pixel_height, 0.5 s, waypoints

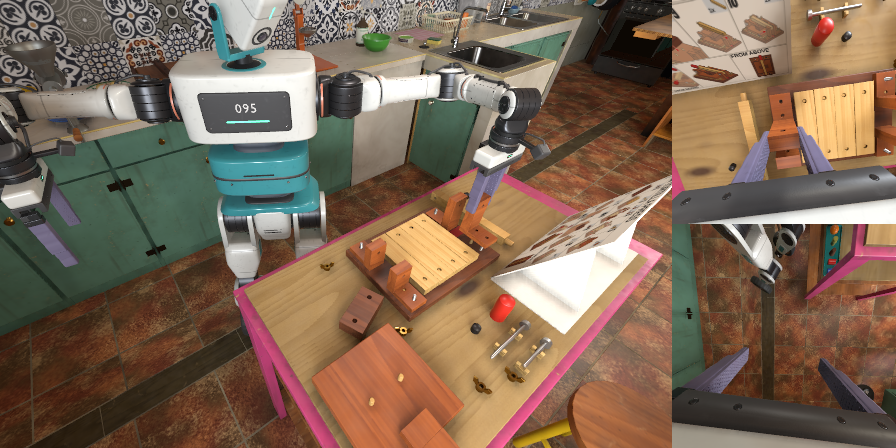R -574 503 490, 0 100 0, 48 0 -88, 128. L 373 514 639, 0 100 0, -82 0 -57, 48. Base. Camera 678, 1 68 73, 100 -1 0

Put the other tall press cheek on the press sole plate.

R070238175 L476206153500500500490 B500500500
